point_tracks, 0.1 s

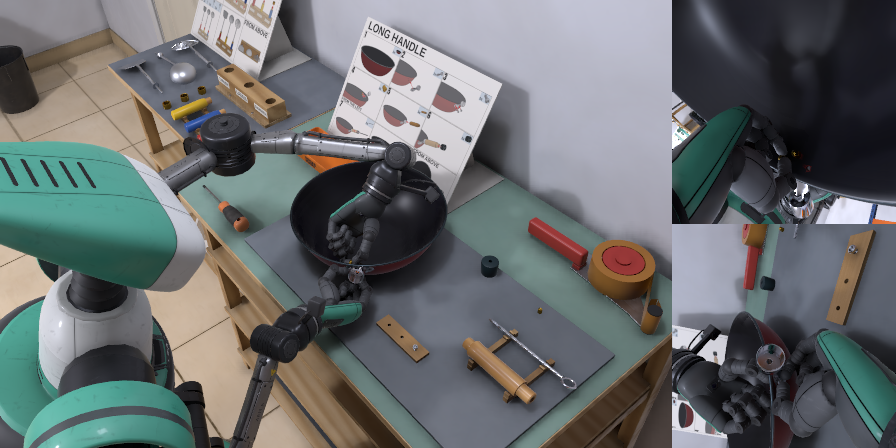R 26 83 1189, 14 -74 66, 86 41 29, 0, tips 17 36 106, 19 54 108, 6 44 68, -10 41 60, -22 41 55. L 25 79 1186, -22 90 -38, 57 -20 -80, 0, tips 18 -36 106, 19 -55 108, 6 -43 70, -10 -41 63, -21 -40 56. Base. Camera 952, -8 -73 -68
0: (340.3, 323.2, 1.110)
1: (344.3, 266.0, 1.186)
2: (353.7, 270.3, 1.191)
3: (0.017, 0.036, 0.106)
4: (0.019, 0.054, 0.108)
5: (0.006, 0.044, 0.068)
6: (-0.010, 0.041, 0.060)
7: (-0.022, 0.041, 0.055)
10: (362.4, 208.2, 1.232)
11: (352.1, 265.5, 1.178)
12: (345.6, 267.1, 1.194)
13: (0.018, -0.036, 0.106)
14: (0.019, -0.055, 0.108)
15: (0.006, -0.043, 0.070)
16: (-0.010, -0.041, 0.063)
17: (-0.021, -0.040, 0.056)
base: (0.000, 0.000, 0.000)

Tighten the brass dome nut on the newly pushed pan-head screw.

0: (340.3, 323.1, 1.110)
1: (344.3, 265.9, 1.186)
2: (353.7, 270.2, 1.191)
3: (0.018, 0.038, 0.104)
4: (0.019, 0.052, 0.107)
5: (0.006, 0.044, 0.069)
7: (-0.021, 0.041, 0.055)
10: (362.1, 208.7, 1.232)
11: (351.1, 265.6, 1.177)
12: (346.1, 267.8, 1.195)
13: (0.018, -0.039, 0.104)
14: (0.020, -0.052, 0.106)
15: (0.006, -0.043, 0.068)
16: (-0.010, -0.040, 0.060)
17: (-0.021, -0.040, 0.054)
